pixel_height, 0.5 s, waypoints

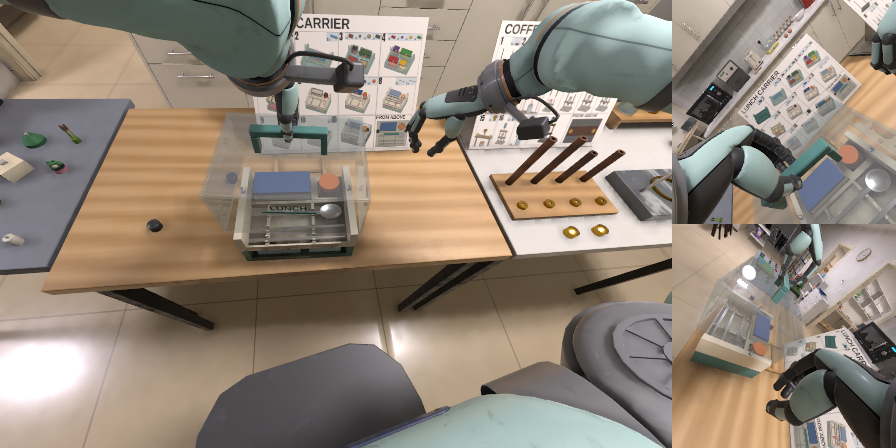R 172 296 331, 0 100 0, -90 0 44, 13, tips 12 26 104, 18 52 105, 3 52 105. L -53 238 293, 0 100 0, 9 0 -100, 10, tips 13 -26 104, 21 -48 105, 4 -50 105. Base. Camera 508, 5 86 50, 100 -6 0

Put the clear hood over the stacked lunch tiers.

R424147212500500500500t500500500i500500500m500500500 L287133259501495500490t504474489i497514494m500511494
